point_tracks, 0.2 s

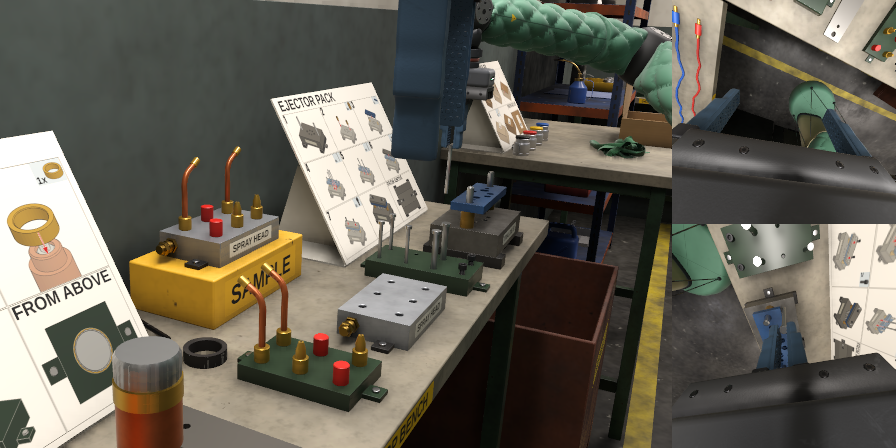R 194 -140 1183, -5 96 28, -90 -17 40, 9. L 53 -58 381, -4 96 28, 27 -26 93, 110. Camera 403, 4 -96 -28
0: (458.0, 66.4, 1.149)
1: (459.4, 140.5, 1.177)
2: (442.4, 138.4, 1.189)
10: (453.3, -127.8, 0.347)
11: (447.6, 103.7, 0.441)
12: (413.0, 133.9, 0.321)

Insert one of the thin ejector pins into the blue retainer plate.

0: (473.6, 59.5, 1.186)
1: (472.2, 131.1, 1.217)
2: (460.8, 129.8, 1.225)
10: (453.3, -127.7, 0.347)
11: (447.6, 103.7, 0.442)
12: (413.1, 134.0, 0.321)
